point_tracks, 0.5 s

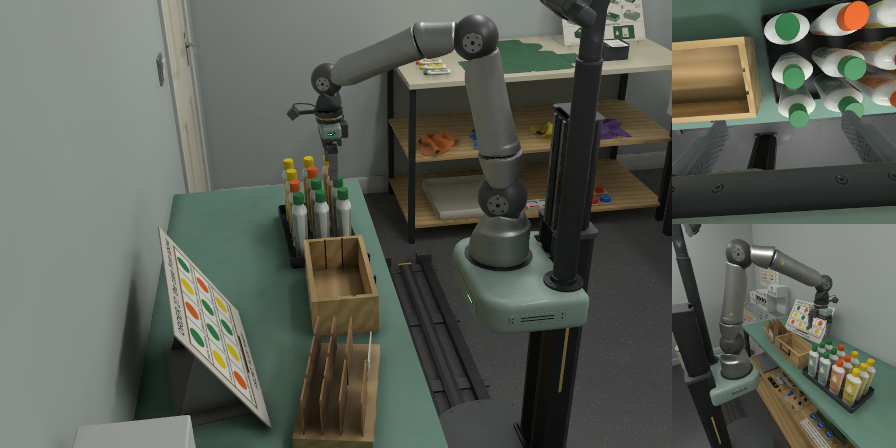R -12 -146 1895, 4 88 47, -11 -46 88, 110. Base. Camera 1032, -4 -88 -47
0: (328.0, 119.6, 1.839)
1: (333.1, 175.3, 1.838)
2: (327.5, 154.8, 1.952)
base: (0.000, 0.000, 0.000)

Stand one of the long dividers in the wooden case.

0: (328.0, 119.5, 1.840)
1: (333.1, 175.2, 1.839)
2: (327.6, 154.8, 1.953)
base: (0.000, 0.023, 0.000)
